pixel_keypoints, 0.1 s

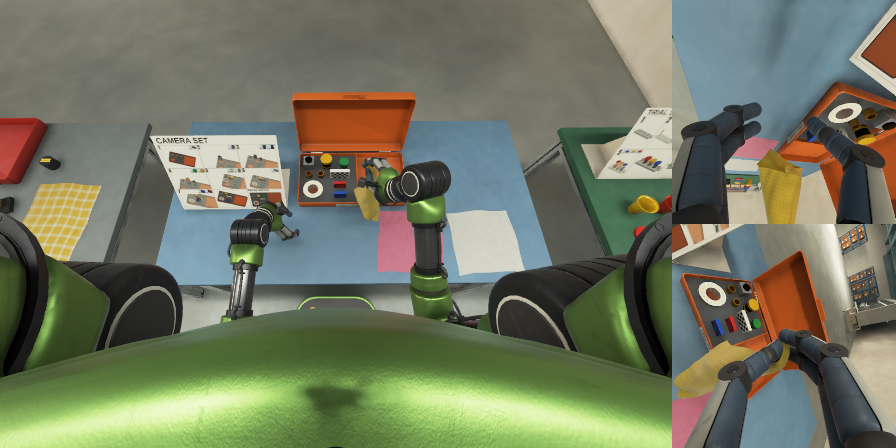R 92 -158 714, -31 -58 75, 22 -81 -54, 0, tips 0 -4 146, 12 3 147, -12 6 148. L -152 -3 861, 37 17 91, -28 -92 28, 50, tips 0 34 145, 12 -33 147, -12 -33 147. Base. Head 0 69. Camera 953, 0 -36 -93

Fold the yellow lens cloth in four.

R551445501532418501532408499t500515492i500489495m500486494 L433487500452481501457513498t500501500i500500500m500500500 B500500500 E500499
